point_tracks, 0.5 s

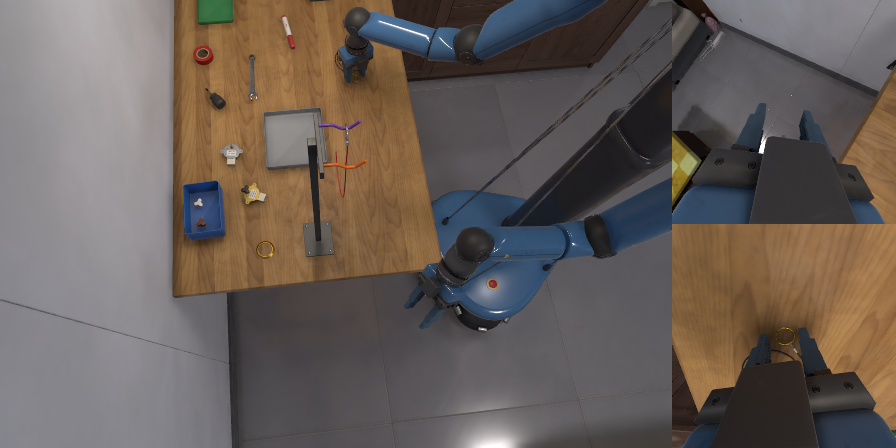R 59 -477 1489, -1 34 94, -88 44 -17, 42. L 193 209 1091, -43 74 51, -49 -67 56, 50. Base. Camera 1263, 1 -34 -94
0: (355.4, 47.2, 1.377)
1: (362.0, 69.7, 1.494)
2: (345.1, 77.2, 1.484)
10: (445.9, 277.4, 1.029)
11: (408.8, 301.1, 1.110)
12: (426.4, 324.3, 1.071)
base: (0.000, 0.000, 0.000)

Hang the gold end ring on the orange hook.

0: (355.3, 50.6, 1.389)
1: (356.3, 75.0, 1.503)
2: (350.4, 77.6, 1.500)
10: (445.9, 277.5, 1.029)
11: (408.8, 301.2, 1.110)
12: (426.4, 324.4, 1.071)
